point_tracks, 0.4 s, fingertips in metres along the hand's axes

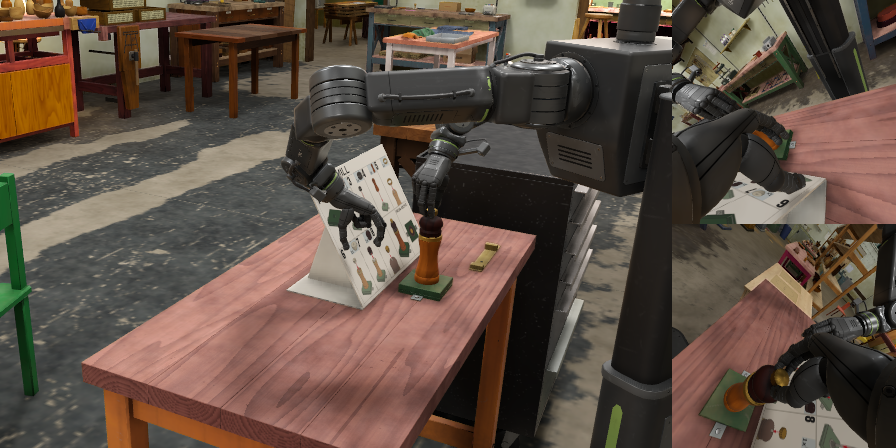R 205 -28 1583, -4 94 35, -57 27 -78, 17, tips 11 25 104, 20 55 105, 5 55 105, -8 35 47, -18 34 43. L 51 37 1477, 8 95 31, -98 14 -17, 50, tips 12 -8 105, 20 -70 105, 5 -71 105, -8 -34 56, -18 -33 51. Base. Camera 690, 4 -94 -34
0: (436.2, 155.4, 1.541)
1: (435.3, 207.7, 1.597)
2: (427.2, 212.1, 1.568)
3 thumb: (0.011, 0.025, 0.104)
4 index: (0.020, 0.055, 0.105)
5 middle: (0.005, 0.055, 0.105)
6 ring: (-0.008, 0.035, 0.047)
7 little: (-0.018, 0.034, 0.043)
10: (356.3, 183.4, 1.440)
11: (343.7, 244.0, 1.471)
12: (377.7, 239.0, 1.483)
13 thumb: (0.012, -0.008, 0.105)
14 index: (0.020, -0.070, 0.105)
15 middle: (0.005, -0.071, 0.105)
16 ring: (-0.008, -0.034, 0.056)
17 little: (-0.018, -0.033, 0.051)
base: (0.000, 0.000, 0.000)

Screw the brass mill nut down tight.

0: (436.6, 155.2, 1.541)
1: (436.1, 209.3, 1.587)
2: (427.8, 210.5, 1.577)
3 thumb: (0.015, 0.043, 0.098)
4 index: (0.018, 0.045, 0.102)
5 middle: (0.005, 0.047, 0.102)
6 ring: (-0.008, 0.036, 0.047)
10: (356.2, 183.5, 1.440)
11: (343.4, 244.2, 1.471)
12: (377.6, 239.1, 1.483)
13 thumb: (0.013, -0.008, 0.105)
14 index: (0.020, -0.070, 0.106)
16 ring: (-0.008, -0.033, 0.055)
